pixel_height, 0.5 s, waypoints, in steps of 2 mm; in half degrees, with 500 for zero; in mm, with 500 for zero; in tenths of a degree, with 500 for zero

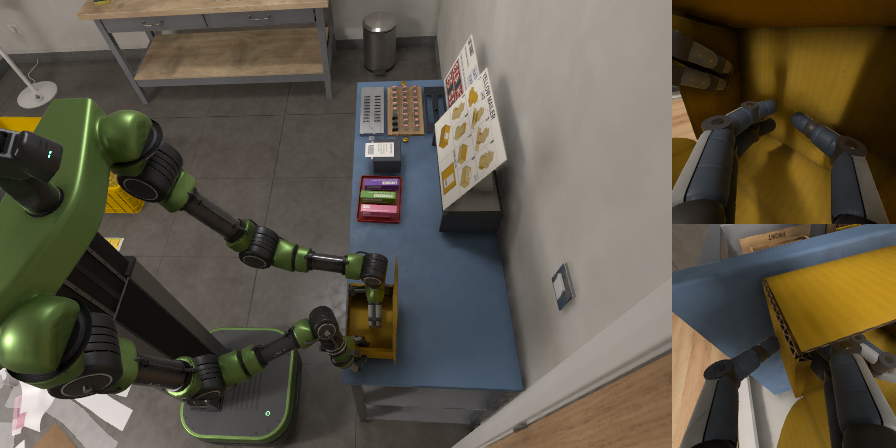R -31 1318 383, 48 85 21, 8 -28 96, 6, tips 0 -12 143, 12 12 145, -12 11 148. L 10 1329 488, -3 81 -59, 5 59 81, 16, tips 0 17 144, 12 -16 146, -12 -16 146. Base. Camera 2155, -7 83 55, 100 9 0

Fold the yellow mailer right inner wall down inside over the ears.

R363353416500500501494t500500501i500500500m500489496 L374321407501500501533t500532504i500500500m500500500 B500500500
